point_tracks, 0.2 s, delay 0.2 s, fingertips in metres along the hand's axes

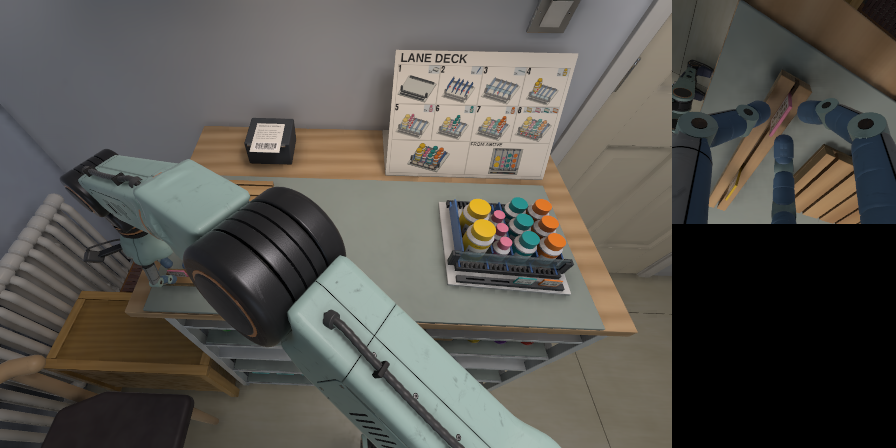R -329 90 674, 1 59 81, 4 -81 59, 27, tips 0 -22 147, 19 11 146, -19 11 146. Base. Head 3 54. Camera 1512, 0 -59 -81
0: (146.1, 233.8, 0.577)
1: (169.7, 277.4, 0.660)
2: (177.3, 257.0, 0.688)
3 thumb: (0.000, -0.022, 0.147)
4 index: (0.019, 0.011, 0.146)
5 middle: (-0.019, 0.011, 0.146)
base: (0.000, 0.000, 0.000)
head: (0.051, 0.944)

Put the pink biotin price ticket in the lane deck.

0: (149.1, 237.3, 0.587)
1: (172.1, 279.4, 0.670)
2: (179.2, 259.9, 0.697)
3 thumb: (0.000, -0.019, 0.147)
4 index: (0.017, 0.010, 0.146)
5 middle: (-0.017, 0.010, 0.146)
